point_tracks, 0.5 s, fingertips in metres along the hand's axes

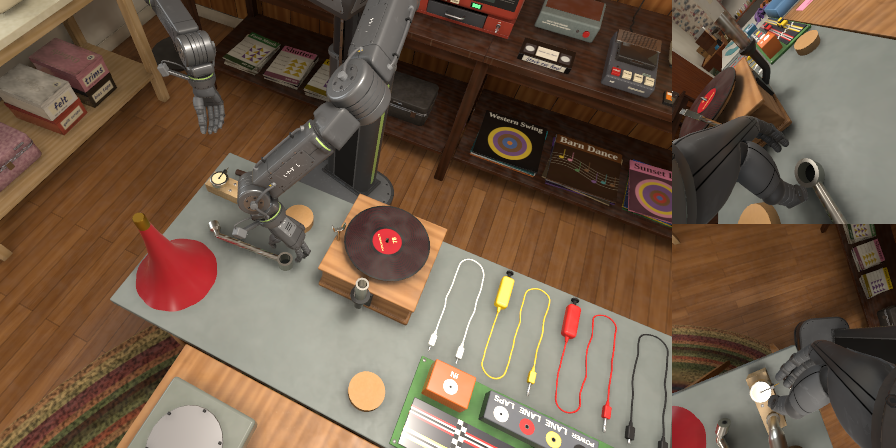R -339 -245 1094, -1 98 18, -3 -18 98, 19, tips 12 23 105, 18 55 106, 3 55 105, -10 55 102, -23 57 92. L -120 66 1024, -19 46 87, -91 -42 2, 54, tips 13 -6 104, 20 -72 105, 5 -73 105, -8 -33 56, -18 -33 50. Base. Camera 989, 3 -52 -85
0: (201.6, 79.5, 1.072)
1: (201.6, 127.8, 1.075)
2: (205.7, 128.3, 1.114)
3 thumb: (0.012, 0.023, 0.105)
4 index: (0.018, 0.055, 0.106)
5 middle: (0.003, 0.055, 0.105)
6 ring: (-0.010, 0.055, 0.102)
7 little: (-0.023, 0.057, 0.092)
10: (290.1, 228.0, 0.920)
11: (271.6, 243.8, 1.025)
12: (299.2, 256.5, 1.023)
13 thumb: (0.013, -0.006, 0.104)
14 index: (0.020, -0.072, 0.105)
15 middle: (0.005, -0.073, 0.105)
16 ring: (-0.008, -0.033, 0.056)
17 little: (-0.018, -0.033, 0.050)
base: (0.000, 0.000, 0.000)

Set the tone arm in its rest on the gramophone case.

0: (201.6, 79.5, 1.072)
1: (201.6, 127.8, 1.075)
2: (205.7, 128.3, 1.113)
3 thumb: (0.012, 0.024, 0.105)
10: (287.8, 235.8, 0.956)
11: (270.2, 250.2, 1.061)
12: (296.9, 262.6, 1.059)
15 middle: (0.005, -0.074, 0.105)
16 ring: (-0.008, -0.034, 0.056)
